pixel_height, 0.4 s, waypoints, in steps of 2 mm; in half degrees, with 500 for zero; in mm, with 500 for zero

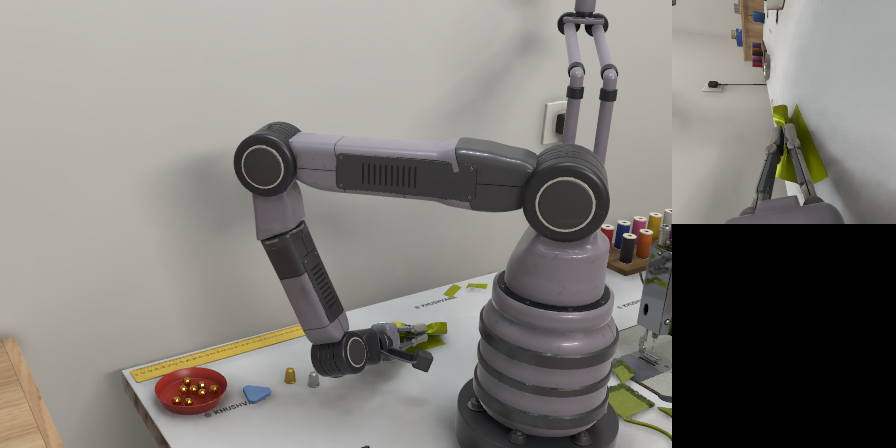R 140 610 1099, 62 24 75, 12 91 -39, 2. Camera 1400, 1 36 93, 100 -2 0

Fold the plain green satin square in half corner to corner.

R417334394499500499503
